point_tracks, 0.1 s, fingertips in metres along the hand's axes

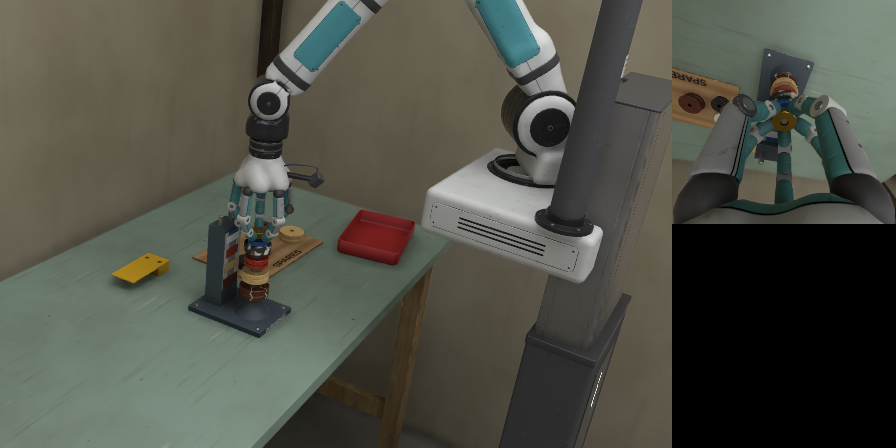R -142 10 1407, -11 91 41, -91 7 -41, 25, tips 0 -20 146, 20 -6 147, 12 17 146, -12 17 146, -19 -7 146. Camera 789, 12 -90 -41
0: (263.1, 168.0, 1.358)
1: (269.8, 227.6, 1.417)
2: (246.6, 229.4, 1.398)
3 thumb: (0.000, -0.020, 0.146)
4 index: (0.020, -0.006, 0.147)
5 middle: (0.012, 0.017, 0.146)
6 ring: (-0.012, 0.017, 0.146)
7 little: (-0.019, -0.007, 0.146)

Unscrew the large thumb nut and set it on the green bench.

0: (263.2, 167.5, 1.358)
1: (264.0, 226.0, 1.418)
2: (252.4, 230.2, 1.396)
3 thumb: (0.000, -0.007, 0.139)
4 index: (0.000, -0.002, 0.136)
5 middle: (0.002, 0.000, 0.135)
6 ring: (-0.001, 0.002, 0.135)
7 little: (-0.001, 0.001, 0.136)
